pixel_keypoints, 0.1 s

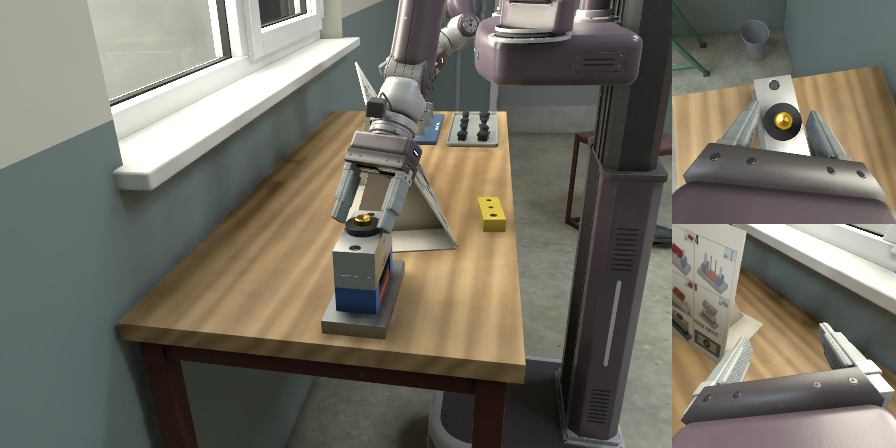R 152 -366 1441, -78 61 -16, -56 -56 60, 94. L 38 -9 823, -32 93 -16, -82 -19 53, 66. Base. Camera 471, -6 -91 -41

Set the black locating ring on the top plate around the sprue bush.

R595240500574294500545266500 L550350483499458483551474482 B500500500
